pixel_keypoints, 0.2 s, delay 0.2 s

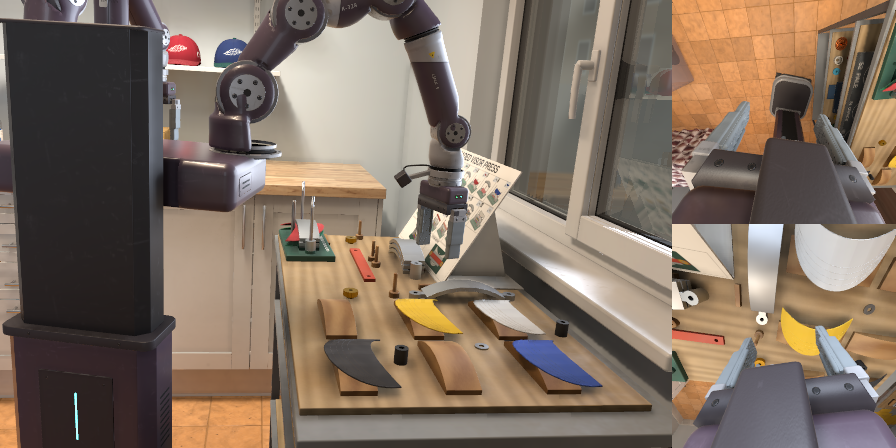R 199 42 1207, -7 97 25, 45 25 -86, 86. L -437 -216 1471, -6 97 23, 99 9 -11, 94. Base. Camera 455, 6 -97 -24

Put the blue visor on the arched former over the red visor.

R645468433612553425664574441 L317288500340367500295361500 B500500500
